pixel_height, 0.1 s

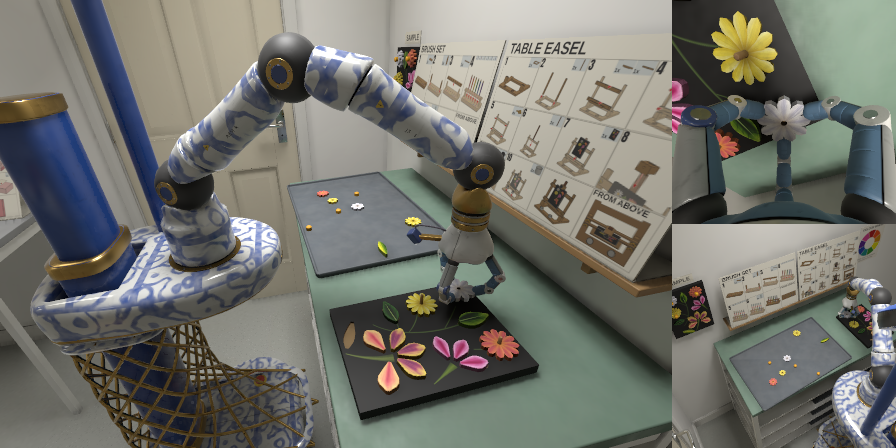R 214 428 478, 1 100 0, 73 0 68, 47, tips 0 -31 135, 27 16 134, -27 16 134. Base. Camera 470, -3 49 87, 100 6 0

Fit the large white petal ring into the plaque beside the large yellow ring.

R457291039500500500485t500517491i479488488m521487488 B500500500
